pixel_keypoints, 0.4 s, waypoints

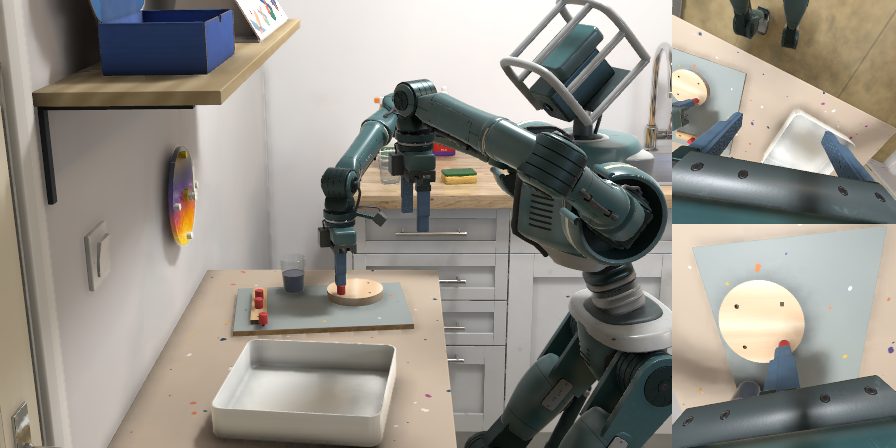R 10 116 2044, 1 96 28, 19 28 -94, 0. L 140 -16 1725, 2 96 29, 15 28 -95, 110. Base. Camera 766, -2 -96 -29

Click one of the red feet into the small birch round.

R503514503503592505504598502 L576388500584502500567472500 B500500500
